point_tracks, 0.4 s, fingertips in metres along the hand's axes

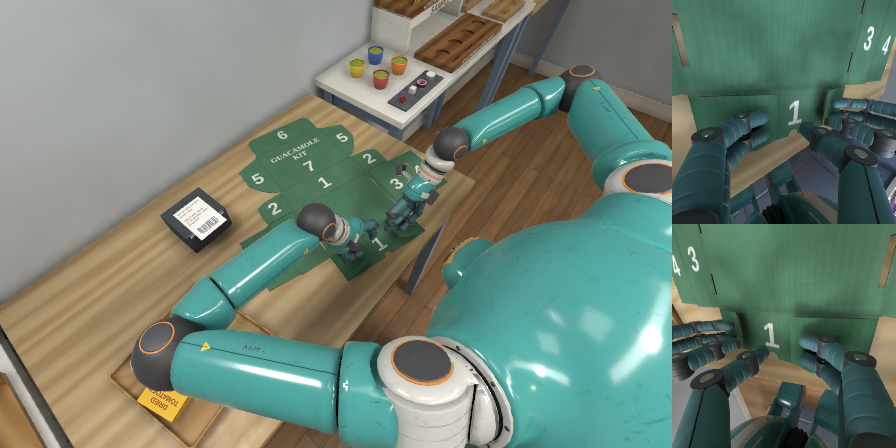R 150 1 837, -40 73 55, 71 -13 70, 33, tips 0 -26 145, 12 25 147, -12 25 147. L 68 46 806, 44 21 87, 69 -70 -18, 34, tips 0 26 145, 12 -25 146, -12 -25 146. Base. Camera 1564, -1 -56 -83
0: (420.3, 185.5, 0.771)
1: (388.1, 224.7, 0.818)
2: (400.4, 221.9, 0.855)
3 thumb: (0.000, -0.026, 0.145)
4 index: (0.012, 0.025, 0.147)
5 middle: (-0.012, 0.025, 0.147)
10: (342.0, 233.0, 0.702)
11: (370.8, 234.5, 0.801)
12: (355.1, 249.6, 0.811)
13 thumb: (0.000, 0.026, 0.145)
14 index: (0.012, -0.025, 0.146)
15 middle: (-0.012, -0.025, 0.146)
base: (0.000, 0.000, 0.000)

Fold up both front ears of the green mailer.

0: (417.7, 189.5, 0.776)
1: (386.4, 228.2, 0.826)
2: (399.0, 224.8, 0.862)
5 middle: (-0.012, 0.024, 0.146)
10: (344.4, 233.7, 0.712)
11: (371.8, 235.9, 0.812)
12: (356.0, 250.9, 0.821)
